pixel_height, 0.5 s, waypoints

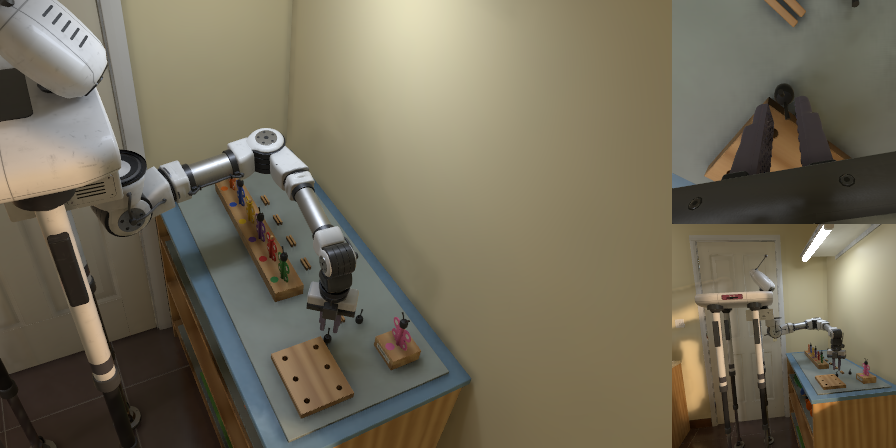R 84 1051 837, 1 100 1, 99 0 -17, 20. Base. Camera 1117, 6 66 75, 100 -9 0

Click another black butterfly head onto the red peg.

R327332040499502500500
